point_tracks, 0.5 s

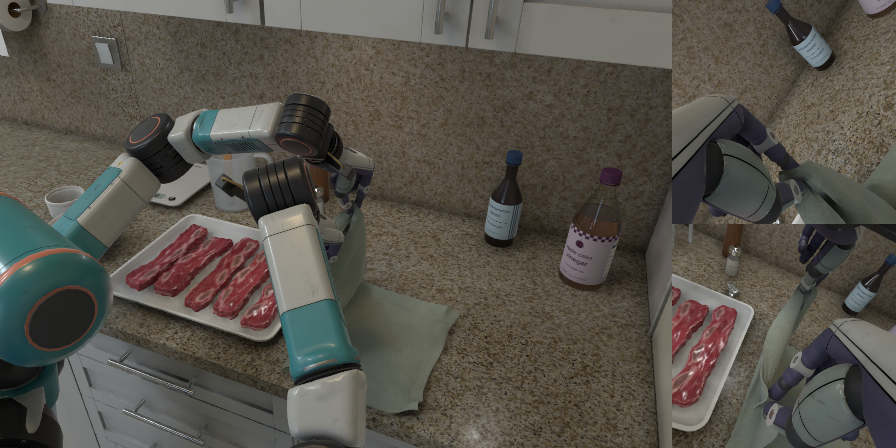R -62 62 831, -23 77 60, 55 -40 73, 0, tips 16 40 122, 21 55 121, 6 36 87, -8 31 78, -18 32 70. L 28 -35 988, -4 77 63, -70 43 -57, 0, tips 16 -40 122, 21 -55 121, 6 -37 87, -9 -32 78, -18 -32 70. Camera 698, 0 -85 -53
0: (310.3, 200.7, 0.760)
1: (289.7, 267.1, 0.824)
2: (297.8, 261.1, 0.839)
3: (0.016, 0.040, 0.122)
4: (0.021, 0.055, 0.121)
5: (0.006, 0.036, 0.087)
6: (-0.008, 0.031, 0.078)
7: (-0.018, 0.032, 0.070)
10: (354.9, 145.6, 0.912)
11: (346.9, 205.9, 0.982)
12: (354.6, 201.3, 0.993)
13: (0.016, -0.040, 0.122)
14: (0.021, -0.055, 0.121)
15: (0.006, -0.037, 0.087)
16: (-0.009, -0.032, 0.078)
17: (-0.018, -0.032, 0.070)

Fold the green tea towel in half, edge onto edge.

0: (363.0, 257.2, 0.770)
1: (331.1, 314.4, 0.836)
2: (338.3, 307.8, 0.850)
3: (0.016, 0.045, 0.120)
4: (0.020, 0.051, 0.119)
5: (0.006, 0.037, 0.087)
7: (-0.017, 0.032, 0.071)
10: (393.4, 190.5, 0.923)
11: (379.2, 246.1, 0.994)
12: (386.5, 241.2, 1.006)
13: (0.016, -0.046, 0.120)
14: (0.021, -0.050, 0.119)
17: (-0.018, -0.033, 0.071)
